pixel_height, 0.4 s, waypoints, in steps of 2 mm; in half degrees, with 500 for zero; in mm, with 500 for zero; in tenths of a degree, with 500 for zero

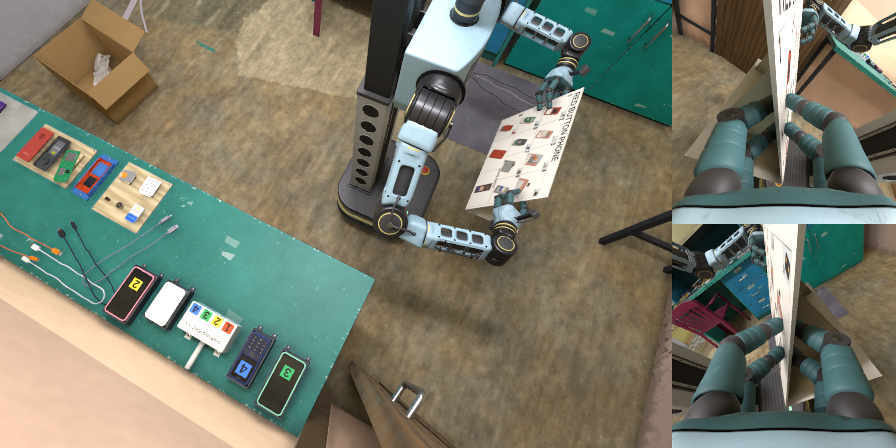R 529 967 420, 44 30 84, 71 47 -53, 0, tips 18 -6 130, 19 8 131, -19 8 131, -19 -5 130. L 692 966 738, -43 30 -85, -84 -47 27, 0, tips 18 7 131, 19 -7 130, -19 -8 130, -19 6 130. Base. Camera 1774, -1 95 32, 100 1 0

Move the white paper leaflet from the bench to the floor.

R496208350500500500500t500508497i500483491m500482490r500515492 L529126351500500500500t500494498i500515492m500518490r500489495
